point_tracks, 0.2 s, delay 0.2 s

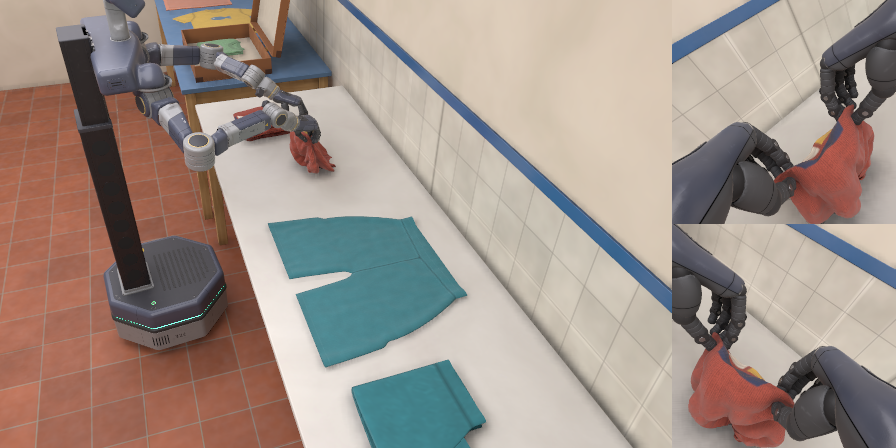R -106 -313 2133, 9 57 82, 77 -56 31, 4, tips 16 40 122, 21 58 125, 4 60 125, -13 54 122, -27 56 110. L -146 -384 2226, 24 86 46, -97 20 15, 3, tips 16 -40 123, 21 -58 125, 4 -59 125, -13 -53 122, -28 -55 109. Base. Camera 1226, 1 -79 -62
0: (301.7, 113.7, 2.035)
1: (303.6, 139.1, 2.129)
2: (308.7, 135.7, 2.137)
3: (0.016, 0.040, 0.122)
4: (0.021, 0.058, 0.125)
5: (0.004, 0.060, 0.125)
6: (-0.013, 0.054, 0.122)
7: (-0.027, 0.056, 0.110)
10: (287.9, 92.4, 2.171)
11: (293.9, 123.2, 2.227)
12: (299.6, 121.9, 2.224)
13: (0.016, -0.040, 0.123)
14: (0.021, -0.058, 0.125)
15: (0.004, -0.059, 0.125)
16: (-0.013, -0.053, 0.122)
17: (-0.028, -0.055, 0.109)
base: (0.000, 0.000, 0.000)

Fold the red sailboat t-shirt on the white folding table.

0: (305.4, 105.6, 2.021)
1: (306.2, 131.6, 2.114)
2: (310.7, 129.0, 2.121)
3: (0.016, 0.051, 0.118)
4: (0.020, 0.051, 0.123)
5: (0.004, 0.055, 0.123)
10: (291.4, 84.5, 2.156)
11: (296.4, 115.8, 2.212)
12: (301.6, 114.8, 2.210)
13: (0.017, -0.052, 0.118)
14: (0.021, -0.050, 0.122)
15: (0.004, -0.055, 0.123)
16: (-0.013, -0.054, 0.122)
